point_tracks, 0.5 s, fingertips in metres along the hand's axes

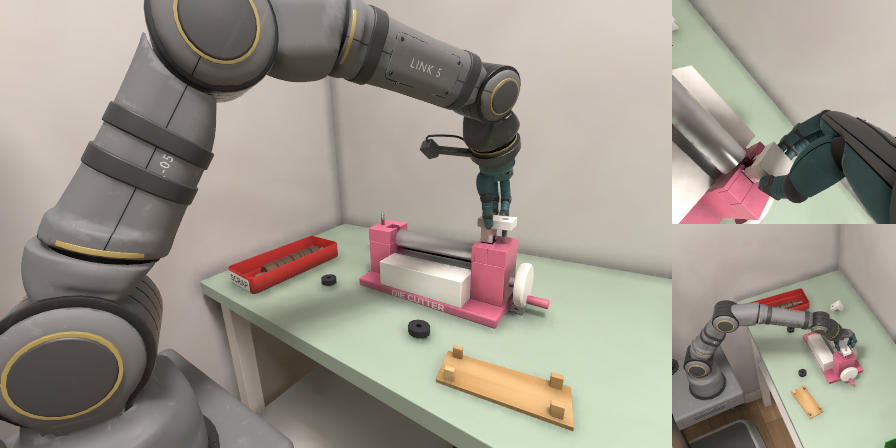R 260 -9 517, 10 97 24, 65 -25 72, 27, tips 13 18 104, 17 57 105, 3 57 106. Base. Camera 313, -8 -96 -28
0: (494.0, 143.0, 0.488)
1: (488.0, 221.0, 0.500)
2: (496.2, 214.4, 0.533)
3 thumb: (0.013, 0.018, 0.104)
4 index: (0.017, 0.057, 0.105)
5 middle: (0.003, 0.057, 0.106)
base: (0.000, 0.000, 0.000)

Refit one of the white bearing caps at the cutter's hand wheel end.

0: (492.8, 152.6, 0.493)
1: (489.1, 228.5, 0.509)
2: (494.7, 223.7, 0.532)
3 thumb: (0.015, 0.035, 0.100)
4 index: (0.017, 0.046, 0.102)
5 middle: (0.004, 0.050, 0.104)
